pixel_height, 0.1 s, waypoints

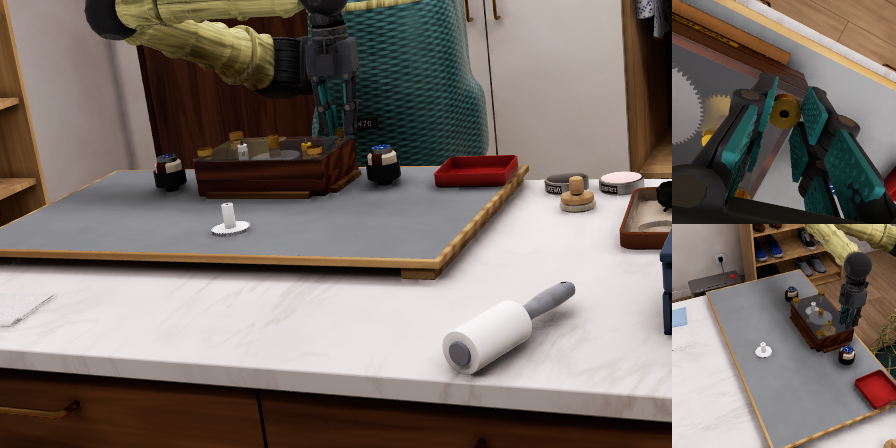R -45 414 1955, -1 100 -1, 96 0 -27, 22. Camera 540, -4 29 96, 99 13 0

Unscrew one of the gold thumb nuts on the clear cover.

R340123124501447499490
